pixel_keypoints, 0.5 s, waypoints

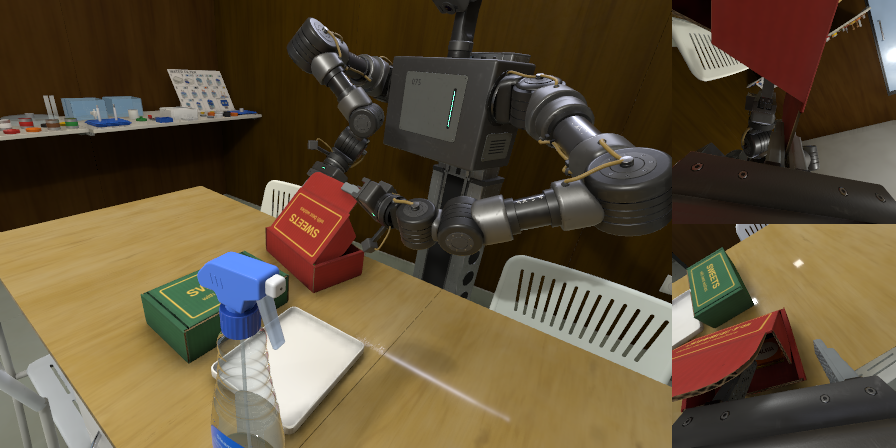R -81 -51 918, -59 80 -10, -55 -32 77, 80. L 29 -79 791, -59 -38 71, -53 -47 -70, 2. Base. Camera 457, 7 -91 -42

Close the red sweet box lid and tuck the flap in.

R469384536467446536444442525 L548474500510445503513450497
